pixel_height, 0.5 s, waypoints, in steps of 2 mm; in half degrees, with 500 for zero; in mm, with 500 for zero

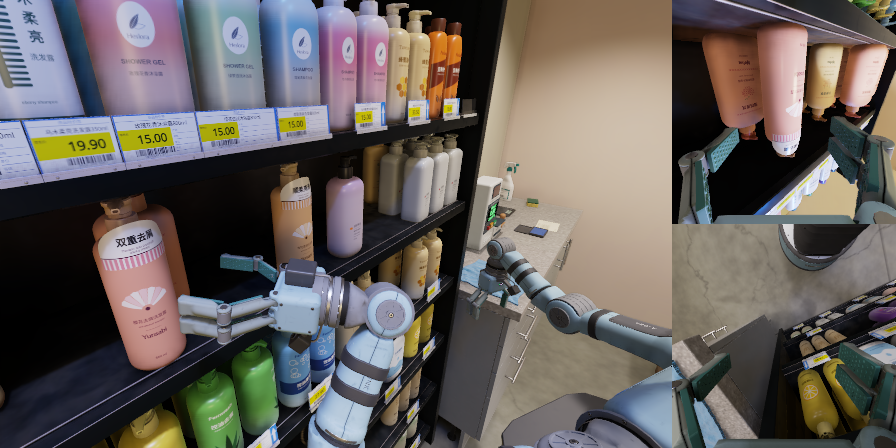R 493 671 854, 0 100 0, -93 0 -37, 120. L -166 227 346, -99 -14 5, -5 0 -100, 107. Camera 1598, 0 39 92, 100 1 0

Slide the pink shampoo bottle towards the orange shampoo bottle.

R487310463 L139296672496520471500
